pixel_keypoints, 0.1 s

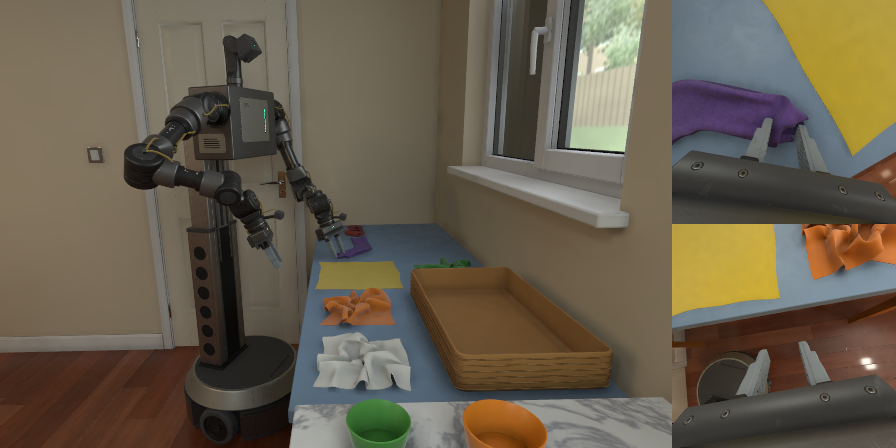R -186 119 1300, 45 86 22, 6 22 -97, 42. L 10 117 1651, 36 93 7, -69 31 -66, 33. Base. Camera 1299, -2 -97 -22

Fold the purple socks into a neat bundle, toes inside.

R422506500 L492501503499545505506539500 B500500500
